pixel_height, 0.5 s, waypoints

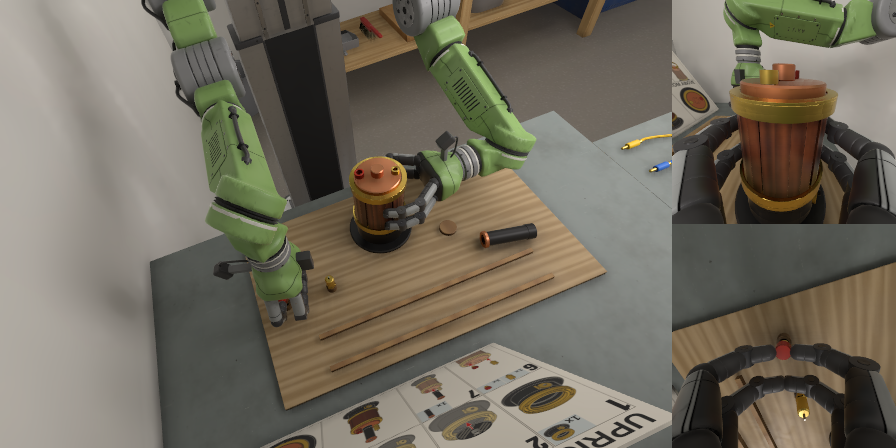R -149 584 263, 0 100 0, -9 0 100, 12, tips 18 -15 131, 18 14 131, -18 6 130, -18 -6 130. L 8 520 418, -94 4 -34, -34 0 94, 79, tips 18 45 146, 18 -50 147, -18 -50 146, -18 45 146. Base. Camera 620, -11 81 57, 99 13 0

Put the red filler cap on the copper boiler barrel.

R279268140501501500488t500505498i500493497m500496497r500505497 L378196100500500500486t500469494i500547490m500549489r500453487 B500500500
